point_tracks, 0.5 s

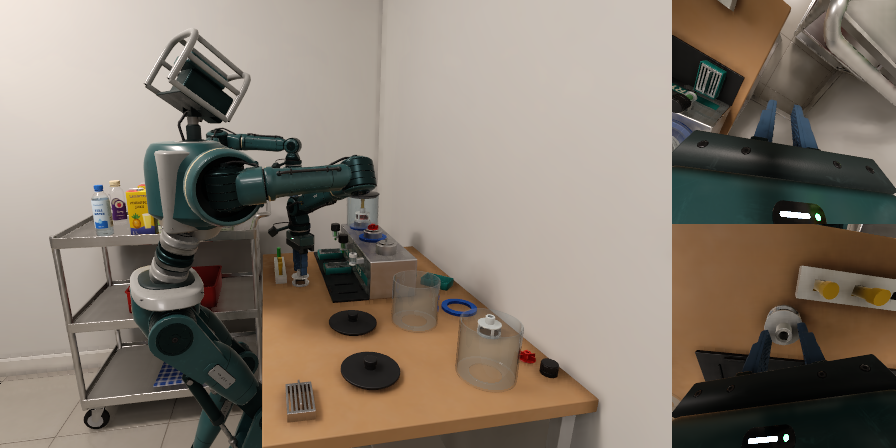R -115 146 1248, 0 97 25, -51 -22 83, 38. L -171 -107 1575, -1 97 24, -50 -21 84, 22. Base. Camera 504, 0 -97 -25
0: (298.6, 232.3, 1.218)
1: (303.3, 271.0, 1.224)
2: (295.6, 265.4, 1.272)
10: (292.3, 167.2, 1.546)
11: (290.9, 196.0, 1.592)
12: (295.1, 197.6, 1.557)
base: (0.000, 0.000, 0.000)

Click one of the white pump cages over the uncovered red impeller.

0: (298.7, 234.1, 1.219)
1: (301.3, 271.2, 1.237)
2: (297.5, 268.4, 1.261)
